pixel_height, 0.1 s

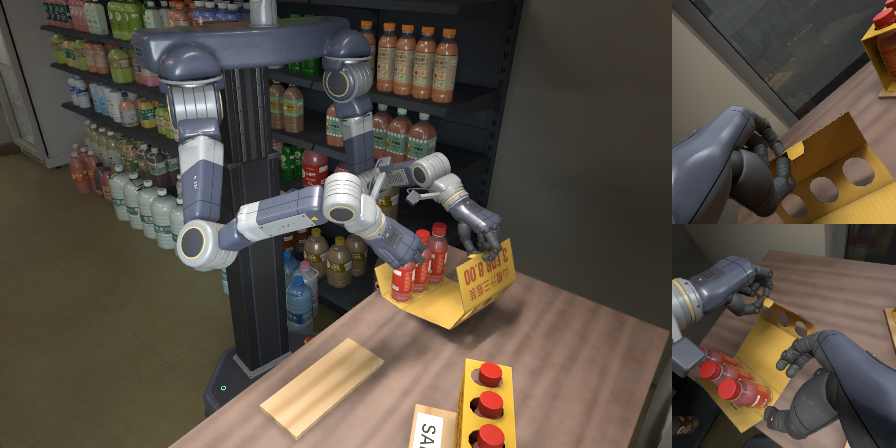R 135 518 846, 9 66 74, 85 34 -41, 44, tips 15 17 124, 24 77 125, 6 76 125, -10 40 66, -21 39 59. L 322 562 853, 24 93 -28, -59 37 72, 0, tips 18 -42 105, 19 -56 107, 6 -45 63, -10 -43 56, -22 -42 51. Base. Camera 735, 0 48 88, 100 -1 0

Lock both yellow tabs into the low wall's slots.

R398245217500500500501t500500500m500500500l500500500 L489264174500500500501t502489494i503512491m500500500r500500500l500500500 B486500500
